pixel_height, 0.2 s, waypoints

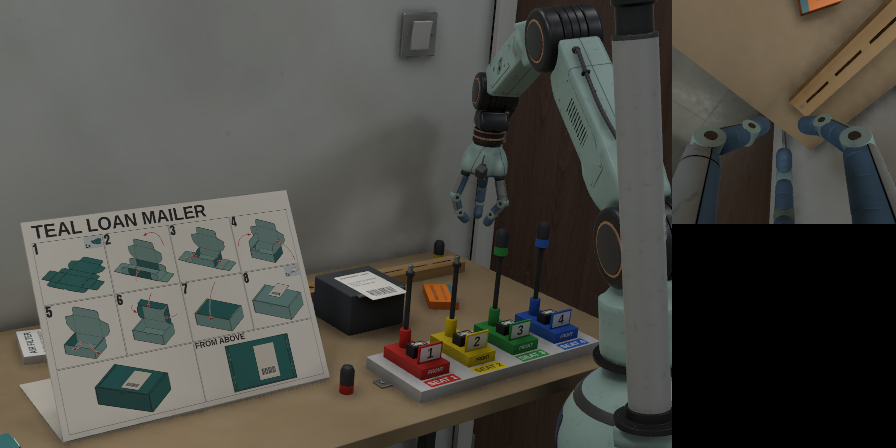R 312 580 1948, -4 100 3, -74 -5 67, 34, tips 0 -25 147, 22 12 147, -22 13 146. Base. Camera 702, 2 30 95, 100 -5 0

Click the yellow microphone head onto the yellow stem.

R459221098503496503499i500500500m500500500 B500500500
